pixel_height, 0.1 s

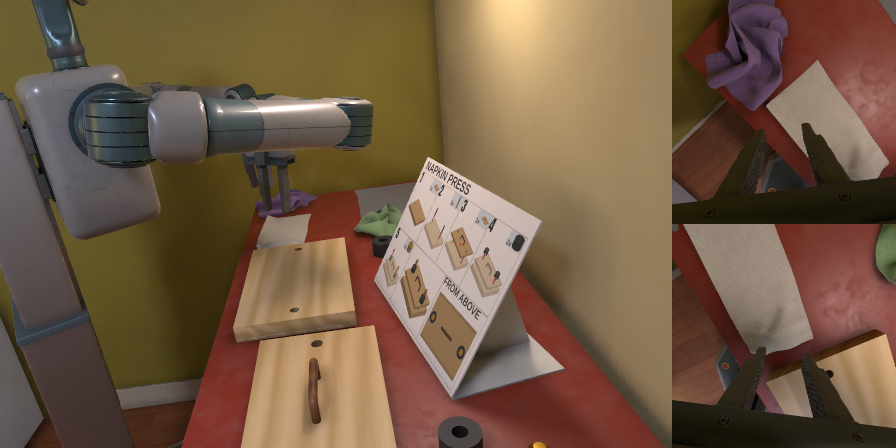R -220 444 1314, -5 100 -7, 85 1 -52, 49. L -284 431 1515, 4 100 5, 85 -1 -52, 49. Base. Camera 565, -5 36 93, 99 14 0

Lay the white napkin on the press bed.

R280206118497523502500 L260185127502523499500 B500500500
